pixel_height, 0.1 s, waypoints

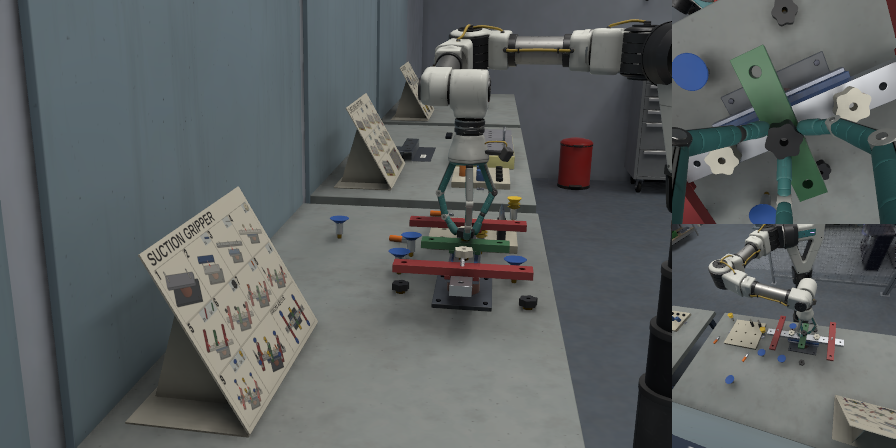R 265 465 1580, 0 100 0, -90 0 -43, 31, tips 0 -22 199, 20 10 199, -18 11 199. Base. Camera 603, 0 27 96, 100 0 0

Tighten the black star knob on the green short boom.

R465230139500546500486t500502501i499501500m500499500 B500500500
